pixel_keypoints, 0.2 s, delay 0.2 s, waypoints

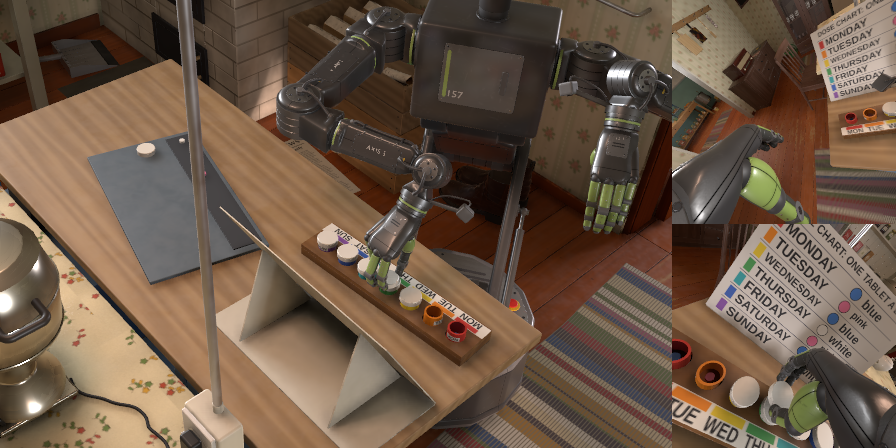R 104 100 1668, -4 74 67, -72 44 -53, 34, tips 16 24 124, 24 71 125, 5 74 125, -10 43 55, -22 42 50. L 454 -36 1531, -4 74 67, 26 -64 72, 96, tips 15 12 123, 21 -106 124, 4 -106 125, -13 -107 122, -28 -104 102. Base. Camera 1262, 4 -74 -67

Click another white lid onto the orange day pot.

R596537478595598476581612481t502535487i498485496m500481493r500500500l500500500 L771387500756438500752499500 B500500500
